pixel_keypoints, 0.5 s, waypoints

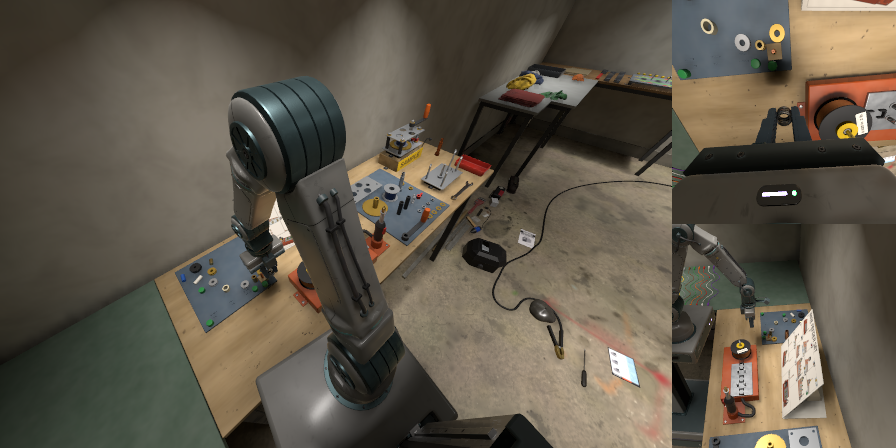R -206 148 703, 0 68 73, 73 -50 47, 20. Base. Camera 765, 0 -68 -73

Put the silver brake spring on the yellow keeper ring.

R468509488467551493475542486 B500500500
